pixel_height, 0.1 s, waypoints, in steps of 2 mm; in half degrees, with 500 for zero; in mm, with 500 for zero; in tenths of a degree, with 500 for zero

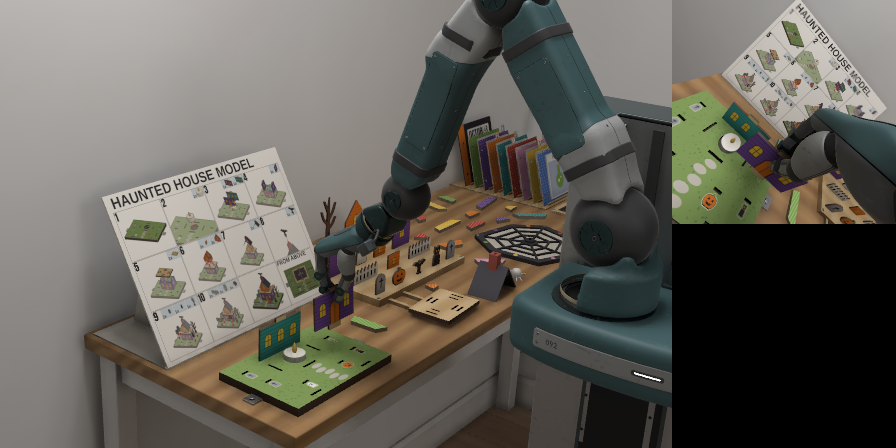R 21 703 1549, -2 100 6, -80 -5 60, 0, tips 15 40 124, 21 55 126, 4 55 125. Base. Camera 1620, 1 35 94, 100 -3 0

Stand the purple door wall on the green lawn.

R333293459500500500500t500509498i500494498m500496498 B548500505
